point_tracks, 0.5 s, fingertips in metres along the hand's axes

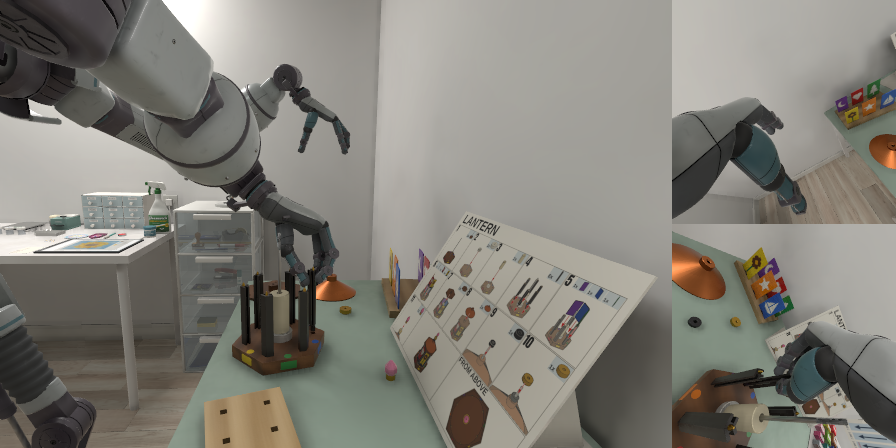R -49 100 704, 21 95 -23, 92 -11 38, 4, tips 20 45 153, 35 68 154, 8 70 154. L -42 -251 1202, -2 98 18, -100 -1 -7, 119, tips 21 14 152, 30 -130 154, 6 -130 154. Base. Camera 371, 2 -98 -18
0: (298.6, 216.1, 0.731)
1: (304.2, 275.7, 0.699)
2: (315.7, 273.7, 0.708)
3 thumb: (0.020, 0.045, 0.153)
4 index: (0.035, 0.068, 0.154)
5 middle: (0.008, 0.070, 0.154)
10: (322.7, 109.8, 1.180)
11: (301.3, 147.0, 1.197)
12: (343.2, 147.8, 1.207)
13 thumb: (0.021, 0.014, 0.152)
14 index: (0.030, -0.130, 0.154)
15 middle: (0.006, -0.130, 0.154)
base: (0.000, 0.000, 0.000)

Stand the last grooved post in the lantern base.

0: (298.5, 217.4, 0.732)
1: (305.2, 276.7, 0.701)
2: (314.9, 275.0, 0.708)
3 thumb: (0.022, 0.060, 0.148)
4 index: (0.032, 0.060, 0.151)
5 middle: (0.008, 0.064, 0.151)
10: (322.8, 109.9, 1.181)
11: (301.3, 147.0, 1.197)
12: (343.2, 147.9, 1.207)
